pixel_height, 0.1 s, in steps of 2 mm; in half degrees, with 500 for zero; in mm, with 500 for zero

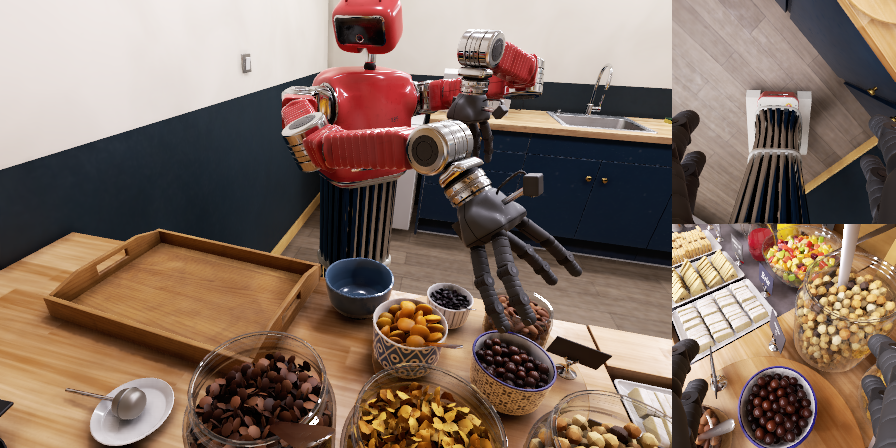R 272 298 393, 51 64 -57, -74 0 -67, 126, tips 18 -74 147, 18 74 147, -18 74 147, -18 -74 147. L 300 265 857, 0 100 0, -87 0 -50, 126, tips 18 74 147, 18 -74 147, -18 -74 147, -18 74 147. Camera 1424, 1 46 89, 100 -3 0

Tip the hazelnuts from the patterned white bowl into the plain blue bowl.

R535302555500500500500t500500500i500500500m500500500r500500500 L458164572
